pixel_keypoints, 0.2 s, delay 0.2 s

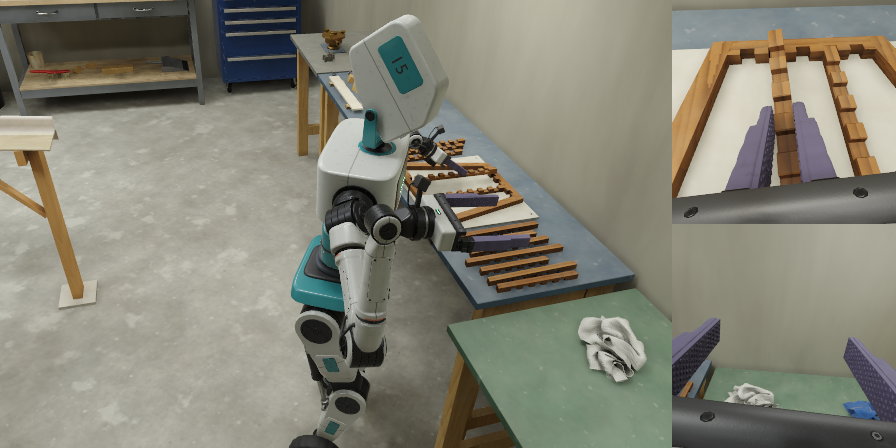R 340 -8 1126, 97 -3 23, 20 58 -79, 128. L 480 -202 2155, 78 41 47, 28 45 -85, 19. Base. Camera 1130, 4 -81 -58

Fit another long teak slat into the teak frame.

R613495500 L602402503624425507622422499
